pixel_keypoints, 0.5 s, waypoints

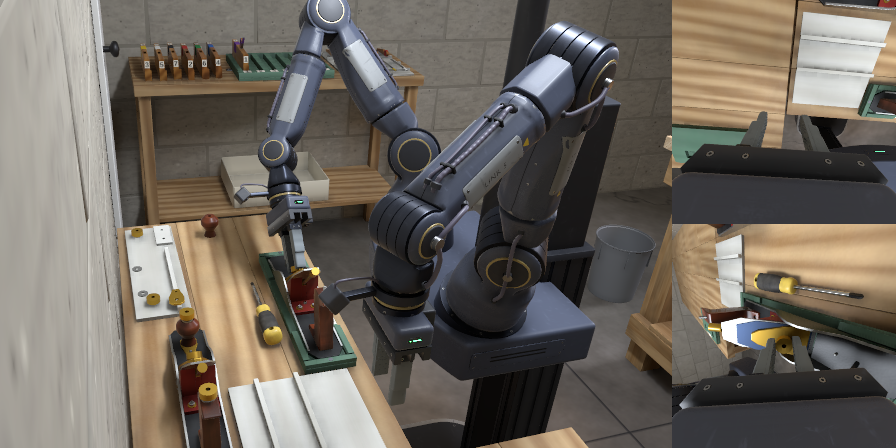R -76 77 1298, 18 95 -26, -45 31 84, 24. L 67 201 872, -6 88 47, -30 -47 83, 47. Base. Camera 1612, 6 -88 -47

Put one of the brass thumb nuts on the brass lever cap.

R450470500457558509463559493 L561616500 B500500500
